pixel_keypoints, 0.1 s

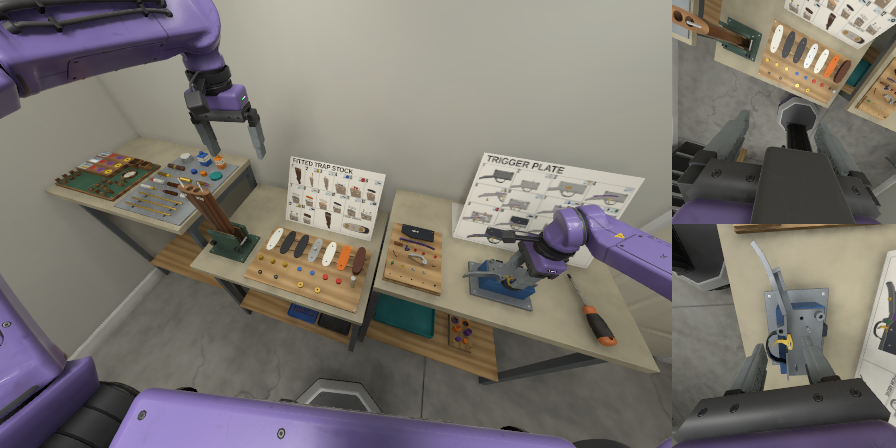R 488 138 612, 0 64 76, 18 -75 63, 50. L -215 -162 492, 0 64 77, 100 7 -6, 94. Base. Camera 1529, 0 -64 -77

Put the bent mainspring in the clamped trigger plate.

R692518518666573517661541514 L379298500 B500500500
